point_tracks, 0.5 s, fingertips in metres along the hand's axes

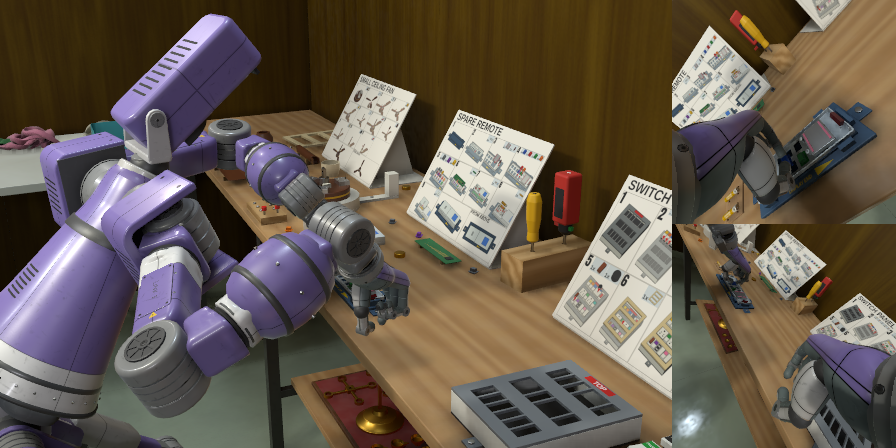R 64 163 1231, 2 94 34, 61 -28 74, 7, tips 18 31 106, 18 63 108, 6 43 74, -10 40 66. L 29 107 1676, -4 87 50, -94 14 -31, 2, tips 18 -34 107, 18 -56 108, 7 -45 63, -11 -43 55. Base. Camera 696, -3 -94 -34
0: (376.3, 256.8, 1.191)
1: (371.7, 332.9, 1.221)
2: (381.8, 326.2, 1.241)
3 thumb: (0.018, 0.031, 0.106)
4 index: (0.018, 0.063, 0.108)
5 middle: (0.006, 0.043, 0.074)
6 ring: (-0.010, 0.040, 0.066)
10: (351.8, 224.7, 1.616)
11: (344.1, 275.3, 1.672)
12: (353.9, 273.7, 1.679)
13 thumb: (0.018, -0.034, 0.107)
14 index: (0.018, -0.056, 0.108)
15 middle: (0.007, -0.045, 0.063)
16 ring: (-0.011, -0.043, 0.055)
base: (0.000, 0.000, 0.000)

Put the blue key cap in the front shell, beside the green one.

0: (376.3, 256.8, 1.191)
1: (371.6, 332.9, 1.221)
2: (381.8, 326.2, 1.241)
5 middle: (0.006, 0.044, 0.074)
10: (351.3, 229.8, 1.621)
11: (343.8, 280.1, 1.678)
12: (353.0, 278.5, 1.684)
13 thumb: (0.019, -0.041, 0.104)
14 index: (0.020, -0.048, 0.103)
16 ring: (-0.011, -0.044, 0.055)
